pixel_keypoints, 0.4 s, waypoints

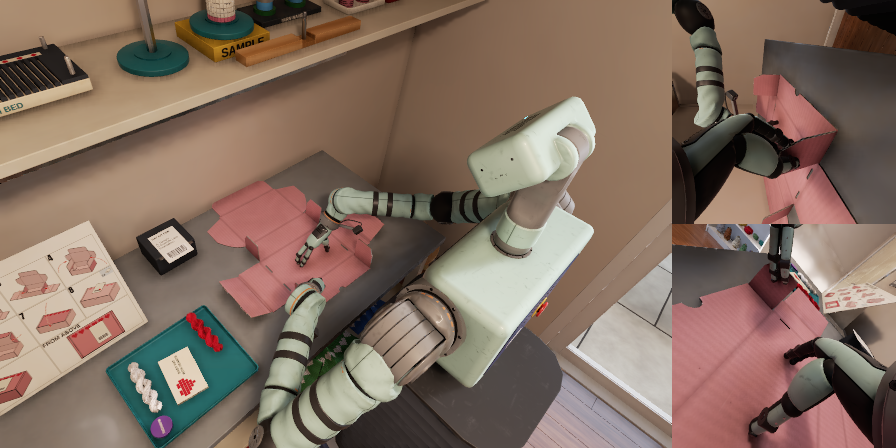R -66 99 1272, -13 68 72, -78 38 -50, 81, tips 13 -11 103, 18 89 104, 3 90 105. L -88 183 1123, -52 24 82, -65 51 -56, 0, tips 14 -33 104, 23 -42 105, 3 -44 104. Base. Camera 1017, 10 -67 -73

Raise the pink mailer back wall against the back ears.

R480511503490539503464559505t500499499i499500500m499502501 L462550517454590508461581512t500481492i493513494m500504498 B500500500
